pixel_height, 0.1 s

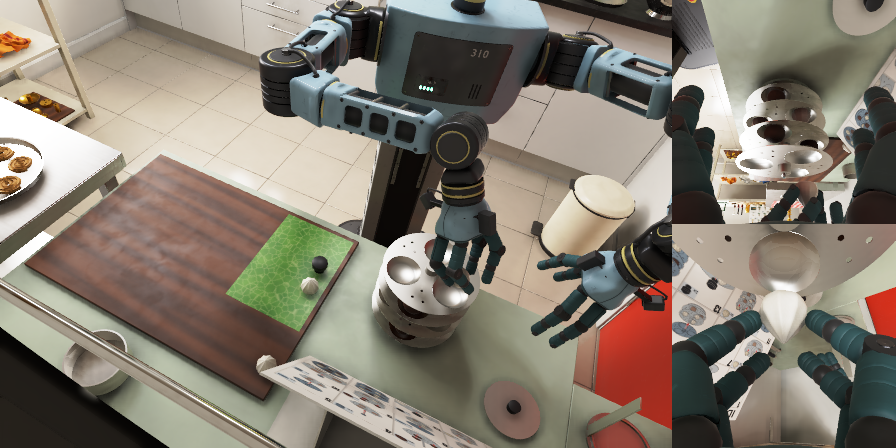R 258 550 377, 26 87 -42, 85 1 53, 30, tips 19 -23 131, 19 23 131, -19 19 130, -19 -19 130. L 405 586 363, -36 92 14, -37 0 -93, 112, tips 19 66 131, 19 -66 131, -19 -66 131, -19 66 131. Base. Camera 776, 7 76 65, 100 -9 0

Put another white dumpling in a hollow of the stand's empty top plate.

R462288189501497499485t500502500i500497499m500500500r500499501 L549300190500500500500 B500500500
